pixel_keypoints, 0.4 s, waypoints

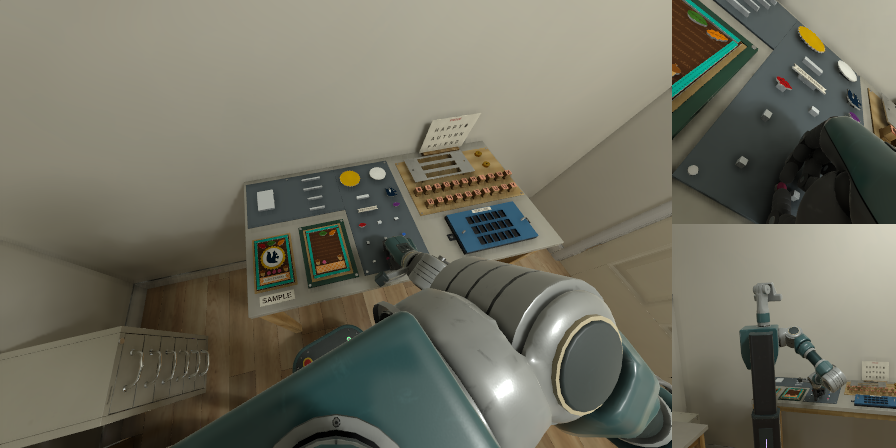R 164 108 704, -2 45 90, -22 -87 43, 0, tips 17 34 107, 19 55 108, 6 43 74, -10 41 66, -21 39 60. Base. Head -28 60. Camera 666, 0 -49 -87

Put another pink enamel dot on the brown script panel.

R562527488553555486550541492t501503498i500497499m500500495r500500495l500500497 B500500500
